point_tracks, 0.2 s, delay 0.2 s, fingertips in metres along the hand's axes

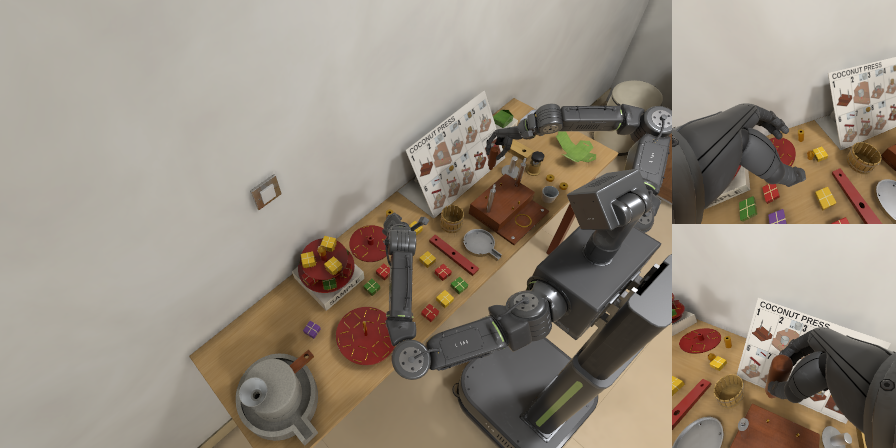R 516 -229 1538, -26 77 58, -64 -59 50, 20, tips 13 21 105, 20 54 105, 5 54 106, -9 35 47, -18 35 43. L 210 7 1425, 53 14 84, 64 59 -50, 52, tips 13 -7 105, 20 -72 106, 6 -71 105, -8 -33 56, -18 -33 50. Base. Camera 2257, -11 -57 -81
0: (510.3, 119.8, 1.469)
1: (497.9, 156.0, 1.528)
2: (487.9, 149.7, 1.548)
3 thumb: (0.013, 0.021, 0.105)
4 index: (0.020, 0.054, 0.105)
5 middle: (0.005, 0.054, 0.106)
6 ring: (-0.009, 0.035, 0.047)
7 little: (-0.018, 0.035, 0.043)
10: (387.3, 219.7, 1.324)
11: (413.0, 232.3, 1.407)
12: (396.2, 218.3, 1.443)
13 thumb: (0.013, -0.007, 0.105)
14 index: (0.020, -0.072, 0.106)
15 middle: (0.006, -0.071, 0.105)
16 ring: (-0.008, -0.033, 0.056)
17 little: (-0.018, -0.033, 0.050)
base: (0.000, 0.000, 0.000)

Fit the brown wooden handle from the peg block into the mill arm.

0: (510.4, 119.9, 1.467)
1: (496.1, 155.0, 1.531)
2: (489.7, 150.9, 1.543)
3 thumb: (0.014, 0.038, 0.100)
4 index: (0.019, 0.047, 0.103)
5 middle: (0.004, 0.045, 0.102)
7 little: (-0.018, 0.034, 0.043)
10: (387.2, 220.0, 1.324)
11: (413.0, 232.7, 1.407)
12: (396.1, 218.6, 1.442)
16 ring: (-0.008, -0.034, 0.055)
base: (0.000, 0.117, 0.001)
